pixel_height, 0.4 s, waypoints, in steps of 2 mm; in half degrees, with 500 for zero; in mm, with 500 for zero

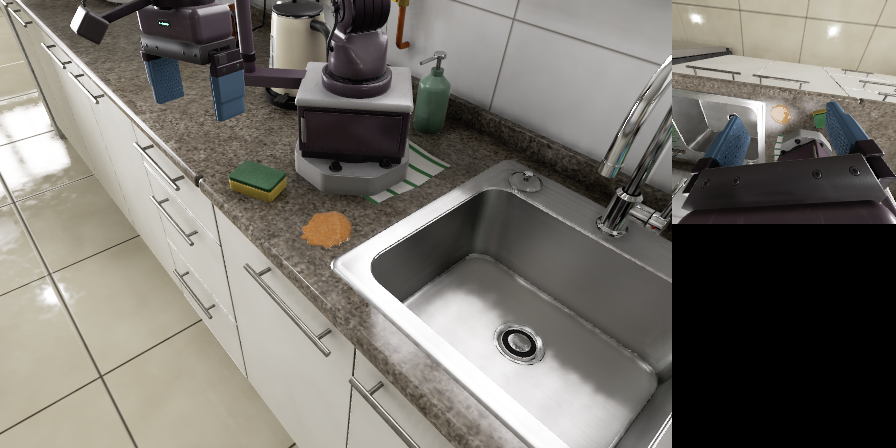R -159 255 509, 2 99 -14, -83 9 55, 94. Camera 1449, 2 66 75, 100 -2 0

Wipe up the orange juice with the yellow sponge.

R202113571490453507500
